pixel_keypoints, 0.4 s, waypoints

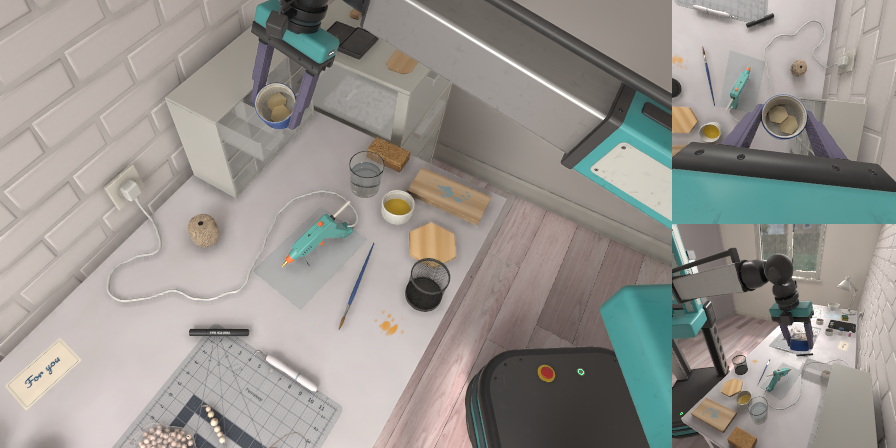R -105 -204 833, -30 60 75, -81 -58 14, 73. Camera 906, 1 -55 -84

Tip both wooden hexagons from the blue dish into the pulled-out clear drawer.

R432216548439306568405264556
